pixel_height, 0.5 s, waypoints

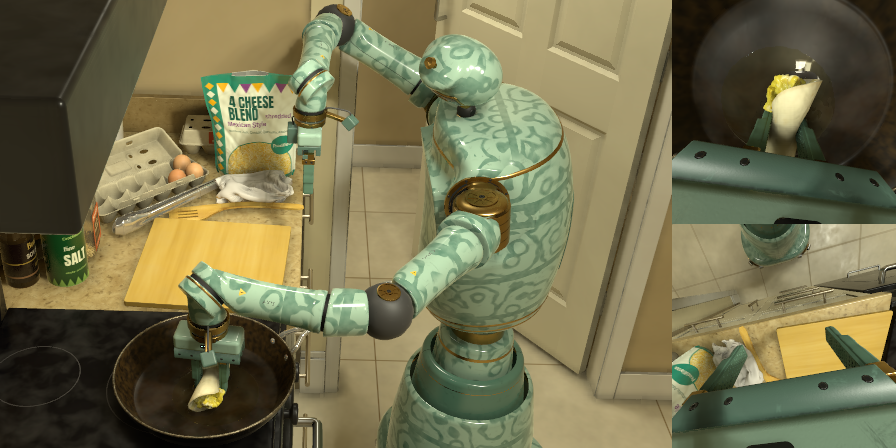R -13 1015 1690, 0 100 0, 1 0 -100, 110. L -166 1152 1196, 0 100 0, -99 0 12, 32. Camera 1171, 2 56 83, 100 -4 0

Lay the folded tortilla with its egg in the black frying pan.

R307172156 L221384020500500500546
